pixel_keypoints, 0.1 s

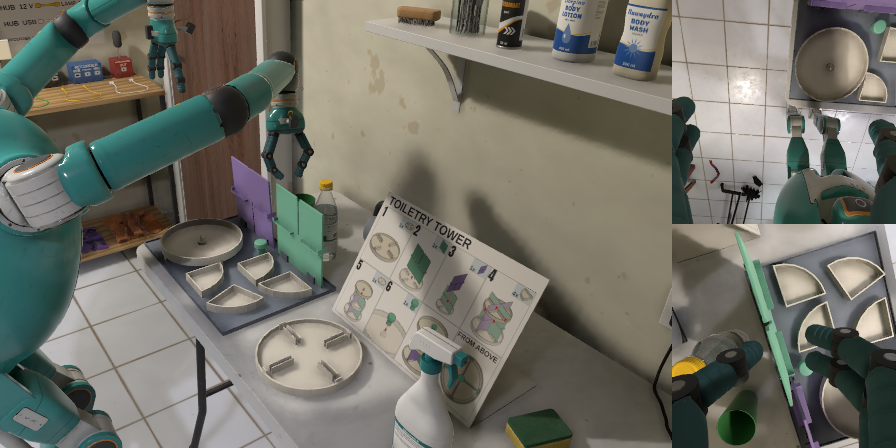R -109 -122 1388, 5 98 20, -92 12 -36, 32, tips 0 -25 145, 12 24 146, -12 24 146. L -415 -358 1484, -3 88 48, 61 39 -68, 126, tips 0 75 145, 12 -74 147, -12 -74 147. Base. Camera 1571, 2 -88 -48

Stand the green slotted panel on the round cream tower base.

R449342511466417512444422505t500499500i500500501m500500501 L327209500
